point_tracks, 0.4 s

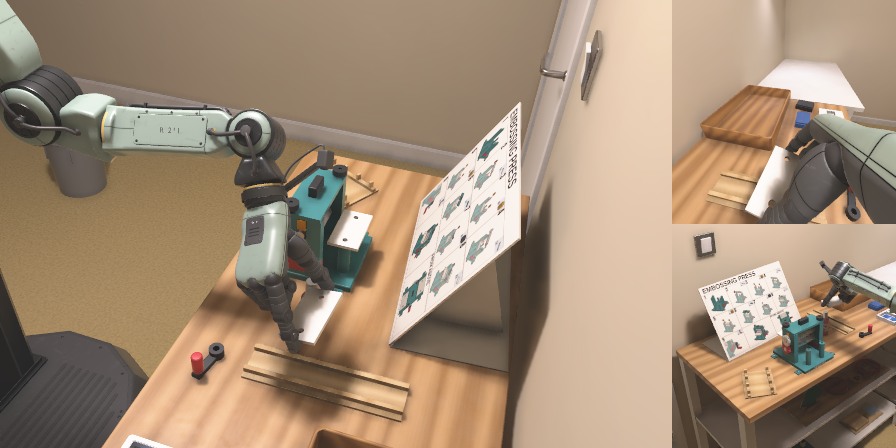R -40 126 891, 46 79 42, -38 60 -71, 70, tips 20 -5 149, 19 115 151, 8 54 76, -13 52 68. Camera 774, 5 -79 -61
0: (265.2, 246.3, 0.841)
1: (319.9, 289.6, 0.922)
2: (293.9, 333.5, 0.859)
3: (0.020, -0.005, 0.149)
4: (0.019, 0.115, 0.151)
5: (0.008, 0.054, 0.076)
6: (-0.013, 0.052, 0.068)

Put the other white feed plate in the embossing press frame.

0: (223.0, 207.0, 0.871)
1: (291.1, 243.4, 0.940)
2: (272.5, 280.2, 0.890)
3: (0.020, 0.002, 0.151)
4: (0.019, 0.107, 0.152)
